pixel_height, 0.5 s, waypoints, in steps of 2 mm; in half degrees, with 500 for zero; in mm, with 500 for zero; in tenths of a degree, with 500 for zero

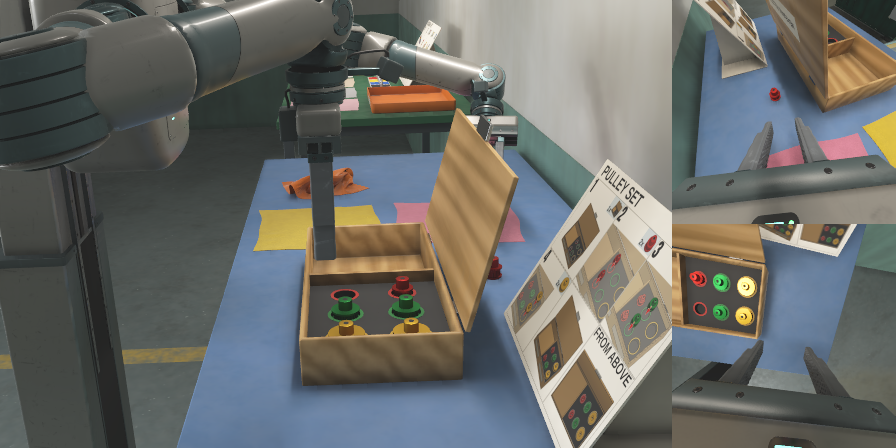R -26 321 866, 0 100 0, 2 0 -100, 75. L 279 461 1476, -15 71 -69, -98 -1 20, 41. Base. Camera 1379, -1 33 94, 100 4 0

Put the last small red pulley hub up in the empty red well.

R323236529 L492240431500501499500 B500500500
